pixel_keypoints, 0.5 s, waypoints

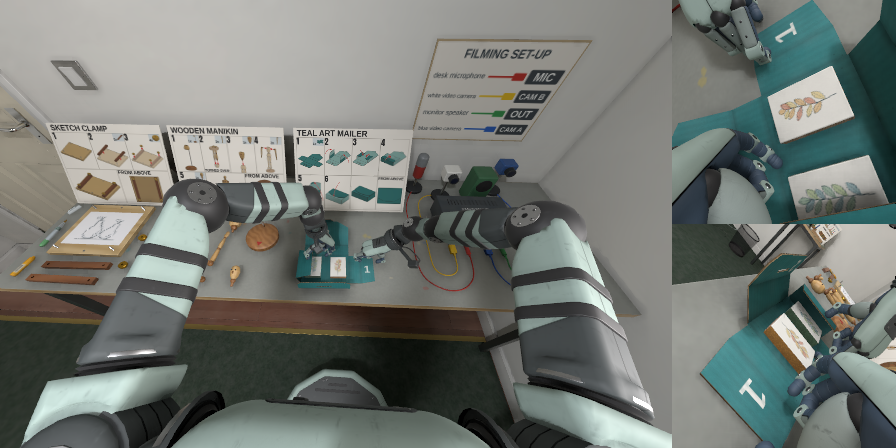R 107 126 743, -9 63 77, -100 -7 -6, 29, tips 13 11 91, 13 69 91, 5 36 63, -8 34 56. L -61 107 735, -43 74 52, -76 2 -65, 42, tips 12 -2 98, 13 -77 99, 5 -37 62, -8 -34 56. Base. Camera 665, 0 -63 -78

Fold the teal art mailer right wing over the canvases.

R539524512539555511523554509t500500500i500500500r500500500 L496511508471551500489547509t501500500i500488499m500500500r500500500
